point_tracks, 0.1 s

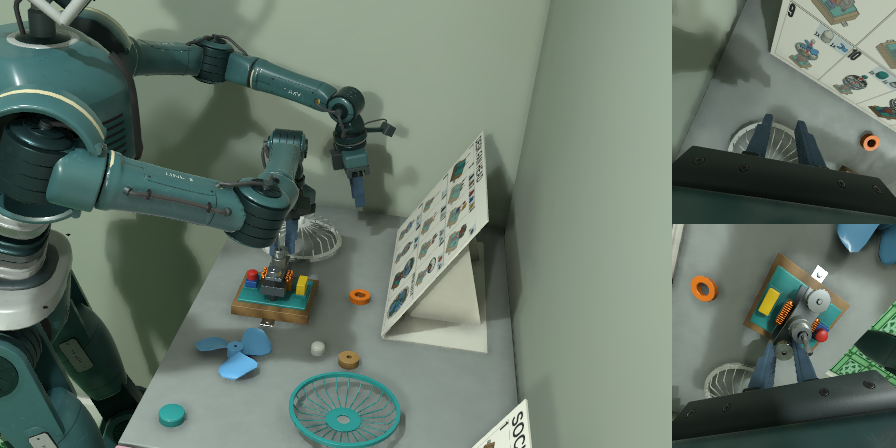R -102 47 1593, -8 89 46, -80 22 -56, 24. L 47 -58 1781, 13 86 49, 16 47 -87, 32. Base. Camera 882, 8 -88 -46
0: (284.2, 190.5, 1.538)
1: (290.7, 245.0, 1.605)
2: (271.6, 250.6, 1.581)
10: (350.5, 144.3, 1.723)
11: (359.5, 201.3, 1.759)
12: (355.1, 190.4, 1.804)
base: (0.000, 0.000, 0.000)

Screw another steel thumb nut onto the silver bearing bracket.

0: (284.3, 191.0, 1.539)
1: (291.1, 246.6, 1.602)
2: (271.2, 249.9, 1.585)
10: (350.5, 144.3, 1.723)
11: (359.5, 201.3, 1.758)
12: (355.1, 190.4, 1.804)
